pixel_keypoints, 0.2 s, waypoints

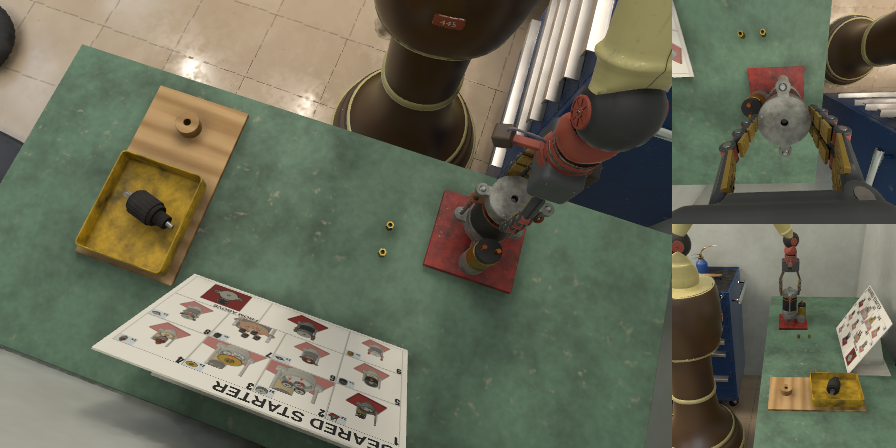R 281 -38 752, -2 28 96, 31 -91 27, 78. Base. Camera 1741, 1 -28 -96

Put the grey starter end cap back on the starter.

R708424518669500518679434512 B500500500
